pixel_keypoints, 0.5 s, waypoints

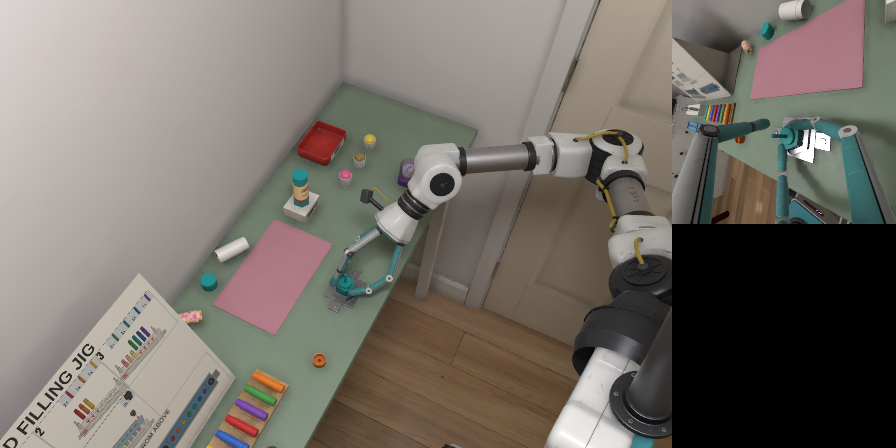R 16 120 1312, -61 72 32, 58 14 80, 39, tips 0 -31 200, 21 9 199, -21 9 199. Base. Camera 1161, 0 -59 -81

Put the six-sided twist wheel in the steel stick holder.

R543526504501587510513589501i488498497m512498497 B500500500
